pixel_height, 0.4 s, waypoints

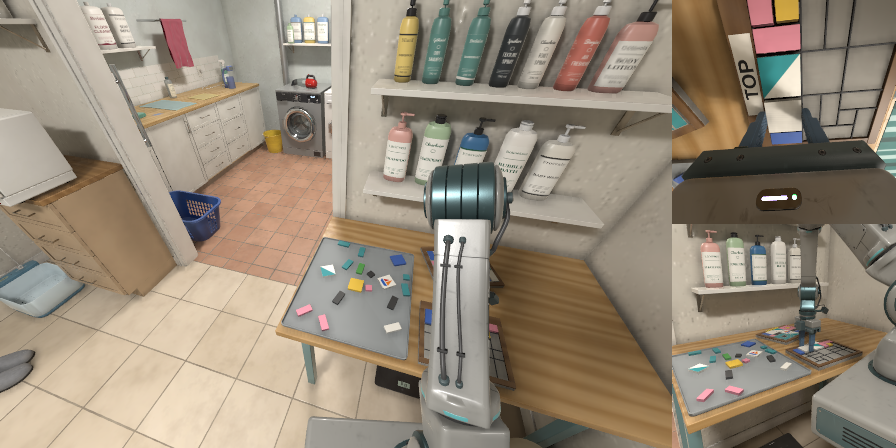R 334 716 434, 0 100 1, -28 1 -96, 49. Base. Camera 749, 0 62 78, 100 0 0

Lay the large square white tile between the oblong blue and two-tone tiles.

R443317031500500500497 B500500500
